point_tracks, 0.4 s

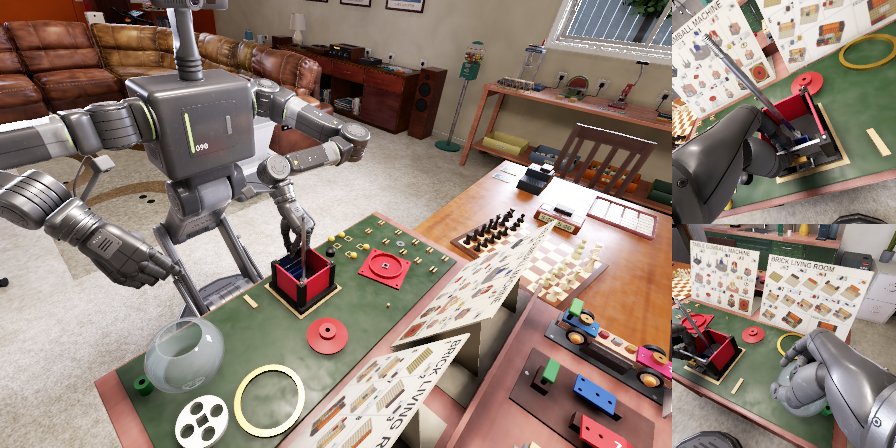R -315 79 598, 29 44 85, 78 41 -48, 14, tips 15 26 124, 15 68 126, 6 43 74, -10 41 66, -21 39 59. L -117 75 850, -16 86 48, -81 -39 43, 0, tips 15 -37 124, 24 -50 126, 7 -53 125, -10 -43 56, -22 -42 51. Base. Camera 680, 7 -80 -59
0: (113.4, 240.0, 0.496)
1: (165.0, 260.4, 0.606)
2: (174.5, 269.0, 0.589)
3: (0.015, 0.026, 0.124)
4: (0.015, 0.068, 0.126)
5: (0.006, 0.043, 0.074)
6: (-0.010, 0.041, 0.066)
7: (-0.021, 0.039, 0.059)
10: (296.3, 211.6, 0.792)
11: (289.2, 249.1, 0.854)
12: (294.7, 252.2, 0.845)
13: (0.015, -0.037, 0.124)
14: (0.024, -0.050, 0.126)
15: (0.007, -0.053, 0.125)
16: (-0.010, -0.043, 0.056)
17: (-0.022, -0.042, 0.051)
base: (0.000, 0.000, 0.000)

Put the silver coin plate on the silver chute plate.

0: (113.3, 240.0, 0.496)
1: (164.8, 260.3, 0.606)
2: (174.4, 268.9, 0.589)
7: (-0.021, 0.040, 0.058)
10: (296.4, 212.7, 0.794)
11: (289.2, 250.0, 0.856)
12: (294.8, 253.1, 0.847)
13: (0.019, -0.054, 0.118)
14: (0.022, -0.045, 0.123)
15: (0.006, -0.046, 0.122)
